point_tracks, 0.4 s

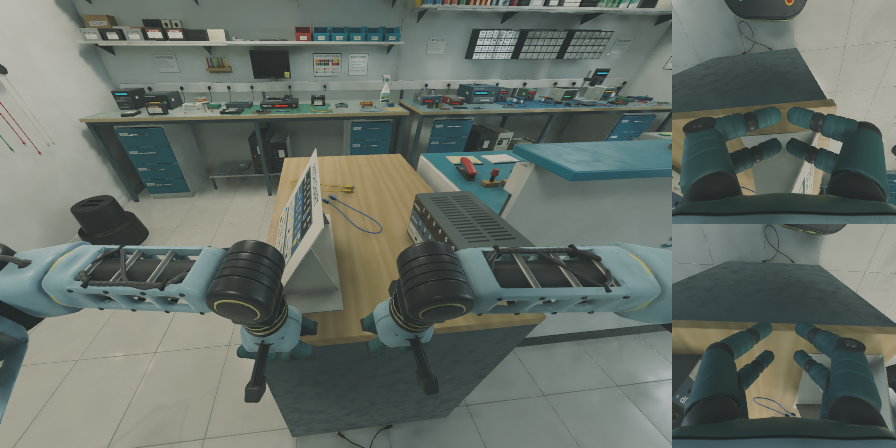R 98 207 417, -3 66 75, -99 9 -12, 23, tips 19 -20 131, 19 19 131, -19 19 131, -19 -19 131. L -93 218 404, 0 71 71, -100 -1 2, 4, tips 19 10 109, 19 -10 109, -19 -10 109, -19 10 109. Base. Camera 1357, 0 -80 -60
0: (406.4, 313.6, 0.326)
1: (400.1, 335.5, 0.419)
2: (377.3, 339.0, 0.414)
3: (0.019, -0.020, 0.131)
4: (0.019, 0.019, 0.131)
5: (-0.019, 0.019, 0.131)
6: (-0.019, -0.019, 0.131)
10: (267.7, 318.4, 0.319)
11: (275.3, 346.5, 0.404)
12: (289.0, 346.8, 0.404)
13: (0.019, 0.010, 0.109)
14: (0.019, -0.010, 0.109)
15: (-0.019, -0.010, 0.109)
16: (-0.019, 0.010, 0.109)
base: (0.000, 0.000, 0.000)

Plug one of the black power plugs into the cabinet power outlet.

0: (406.7, 313.8, 0.326)
1: (400.4, 335.6, 0.419)
2: (377.5, 339.2, 0.414)
4: (0.019, 0.020, 0.131)
6: (-0.019, -0.020, 0.131)
10: (267.9, 318.6, 0.319)
11: (275.4, 346.7, 0.404)
12: (289.2, 346.9, 0.403)
15: (-0.019, -0.011, 0.109)
16: (-0.019, 0.011, 0.109)
base: (-0.051, 0.015, -0.178)
